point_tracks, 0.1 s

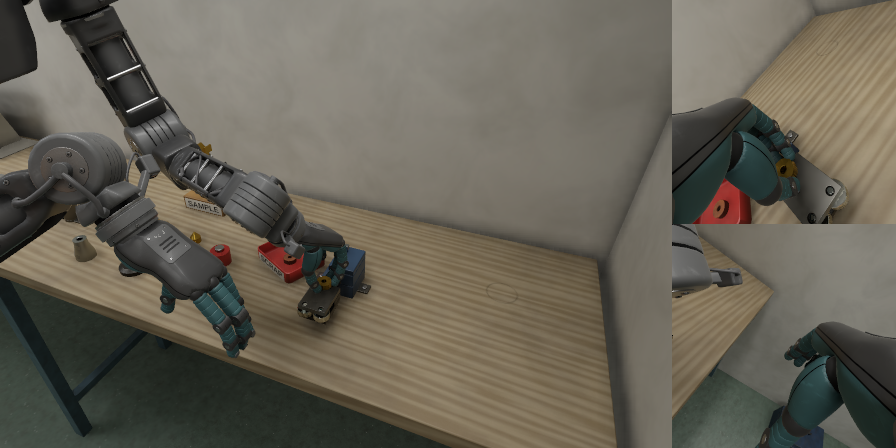R -162 117 540, 1 83 56, 92 22 -34, 96, tips 15 -12 123, 21 106 124, 4 106 125, -13 107 122. L -20 102 774, 2 83 55, -75 38 -55, 19, tips 16 -29 124, 24 -62 124, 5 -65 125, -10 -43 56. Base. Camera 597, -1 -83 -56
0: (184.7, 239.0, 0.473)
1: (167.1, 304.4, 0.560)
2: (243.8, 331.6, 0.521)
3: (0.015, -0.012, 0.123)
4: (0.021, 0.106, 0.124)
5: (0.004, 0.106, 0.125)
6: (-0.013, 0.107, 0.122)
10: (321.3, 224.2, 0.707)
11: (315.1, 285.7, 0.763)
12: (332.0, 275.7, 0.784)
13: (0.016, -0.029, 0.124)
14: (0.024, -0.062, 0.124)
15: (0.005, -0.065, 0.125)
16: (-0.010, -0.043, 0.056)
base: (0.000, 0.000, 0.000)

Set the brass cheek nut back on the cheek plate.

0: (185.1, 238.9, 0.473)
1: (167.5, 304.4, 0.560)
2: (244.3, 331.6, 0.521)
10: (321.6, 223.4, 0.708)
11: (316.6, 280.9, 0.772)
12: (330.3, 279.2, 0.775)
13: (0.016, -0.044, 0.120)
14: (0.023, -0.058, 0.123)
15: (0.006, -0.056, 0.122)
